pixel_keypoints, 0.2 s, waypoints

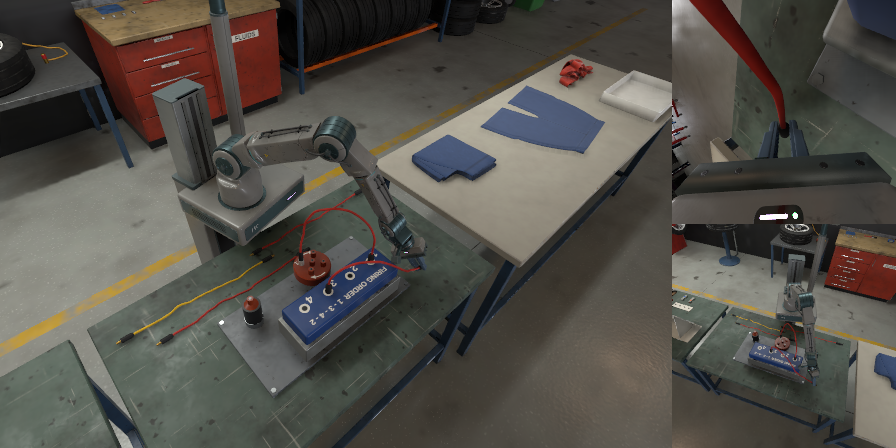R 294 148 1366, 51 68 53, -81 17 56, 14. Base. Camera 1117, 4 -70 -71

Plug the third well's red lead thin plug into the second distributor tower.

R553486517569528503564530497 B500500500
